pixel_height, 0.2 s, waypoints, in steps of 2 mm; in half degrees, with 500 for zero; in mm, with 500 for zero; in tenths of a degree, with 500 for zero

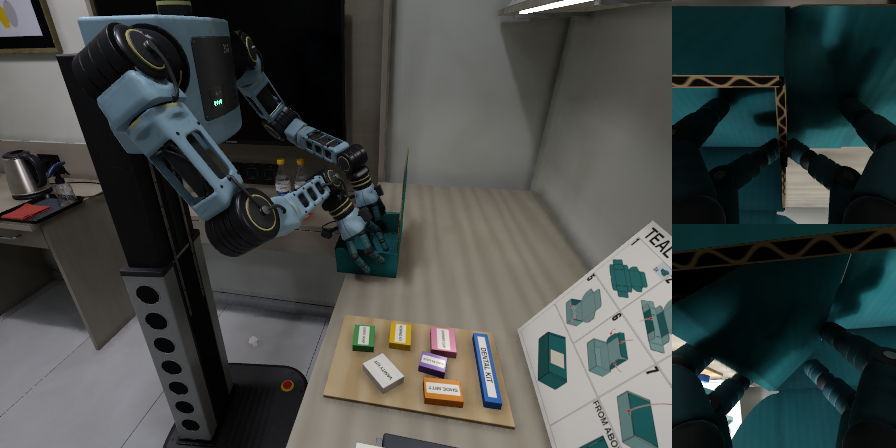R 89 490 768, 57 81 -15, 29 -3 96, 67, tips 19 -47 131, 19 36 131, -19 26 131, -19 -28 131. L 117 515 974, 36 93 -9, 23 1 97, 88, tips 19 52 130, 19 -52 131, -19 -7 126, -19 7 126. Base. Camera 1389, -1 46 89, 100 2 0

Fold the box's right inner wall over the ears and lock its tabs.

R380256447494493492499t500500500i500499500m500495500r500501500 L377228431500500499499t500499501i500499500m500511494r500488494 B500500500
